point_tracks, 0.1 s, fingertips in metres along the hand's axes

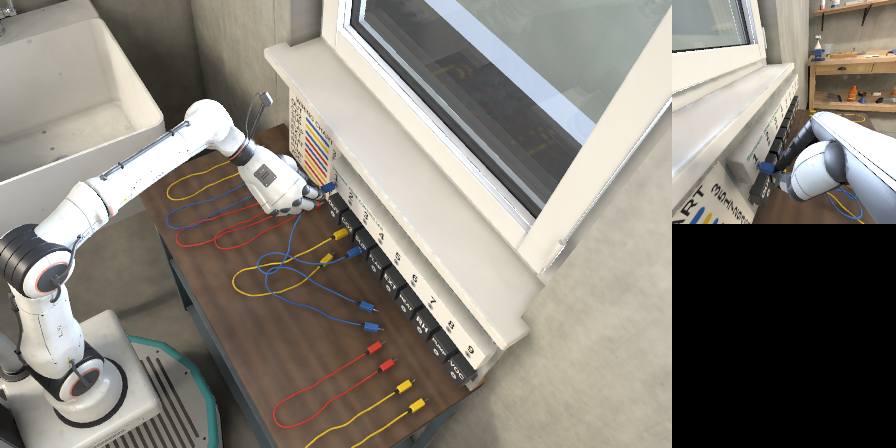R -44 -73 1322, 49 17 85, 52 73 -44, 0, tips 20 53 176, 23 76 179, 9 61 97, -14 57 86, -30 57 78. Base. Camera 1248, 7 -55 -83
0: (285.8, 178.7, 1.220)
1: (313.4, 187.9, 1.327)
2: (317.8, 194.1, 1.318)
3 thumb: (0.020, 0.053, 0.176)
4 index: (0.023, 0.076, 0.179)
5 middle: (0.009, 0.061, 0.097)
6 ring: (-0.014, 0.057, 0.086)
7 little: (-0.030, 0.057, 0.078)
base: (0.000, 0.000, 0.000)

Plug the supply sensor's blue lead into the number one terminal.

0: (289.3, 176.2, 1.222)
1: (316.6, 185.4, 1.329)
2: (321.1, 191.6, 1.320)
3 thumb: (0.022, 0.065, 0.172)
4 index: (0.025, 0.063, 0.174)
5 middle: (0.009, 0.061, 0.093)
6 ring: (-0.015, 0.058, 0.082)
7 little: (-0.030, 0.058, 0.075)
